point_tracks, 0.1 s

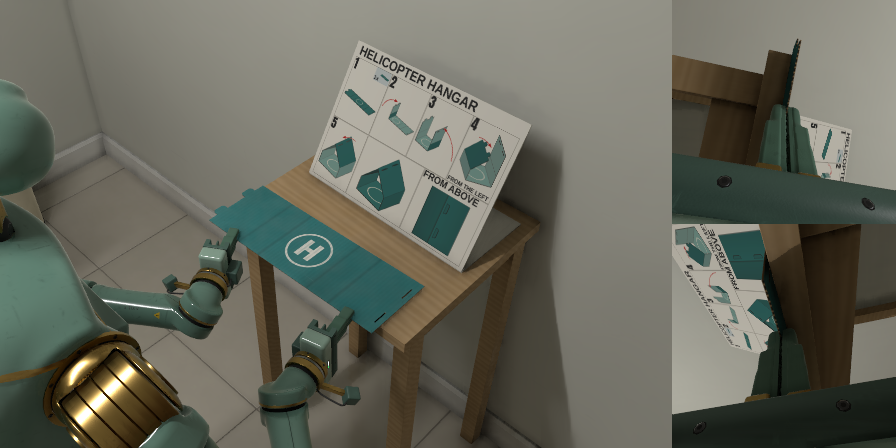R 19 163 1303, 49 -59 64, 1 74 67, 0. L -205 23 1459, 21 -66 72, 1 -74 -68, 0. Base. Camera 1008, -1 -73 -68
0: (310.9, 363.1, 1.225)
1: (345.5, 311.2, 1.296)
2: (345.5, 318.8, 1.309)
10: (212.0, 277.8, 1.372)
11: (231.5, 231.0, 1.452)
12: (232.4, 238.4, 1.465)
base: (0.000, 0.000, 0.000)

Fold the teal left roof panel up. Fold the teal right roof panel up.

0: (310.9, 363.1, 1.225)
1: (345.5, 311.3, 1.296)
2: (345.5, 318.7, 1.309)
10: (211.7, 277.6, 1.370)
11: (231.4, 229.7, 1.448)
12: (231.8, 236.8, 1.462)
